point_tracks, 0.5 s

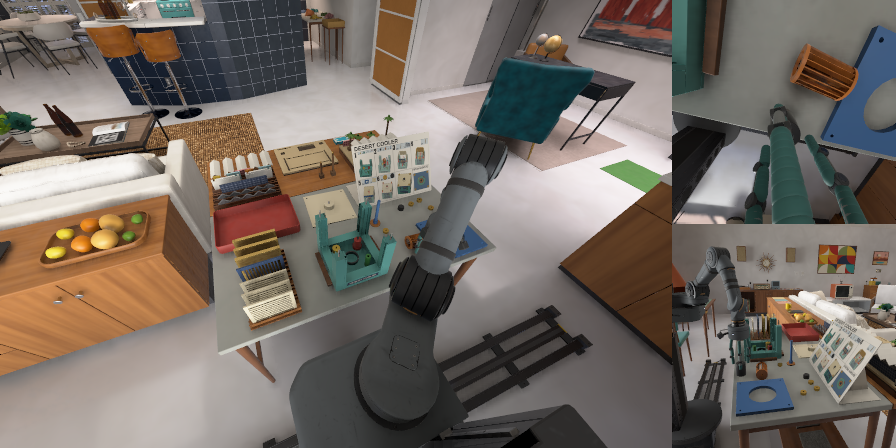R 356 126 948, 0 67 74, 16 -73 66, 70. Base. Camera 853, 0 -67 -74
0: (435.8, 235.7, 0.859)
1: (427.4, 265.0, 0.918)
2: (425.2, 246.1, 0.978)
base: (0.000, 0.000, 0.000)

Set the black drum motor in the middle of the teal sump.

0: (434.6, 238.1, 0.869)
1: (426.4, 266.9, 0.928)
2: (424.3, 248.0, 0.988)
